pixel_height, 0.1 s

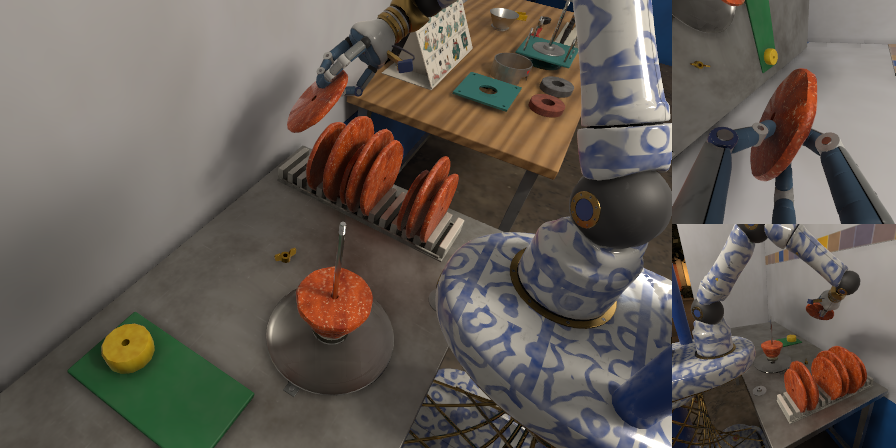R 9 384 739, -71 48 -51, -59 -80 8, 5, tips 0 -19 146, 5 4 145, -6 3 146. Base. Camera 767, 5 71 70, 100 -7 0

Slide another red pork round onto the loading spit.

R331090398492481518507t500521489i478486482m523487482 B500500500
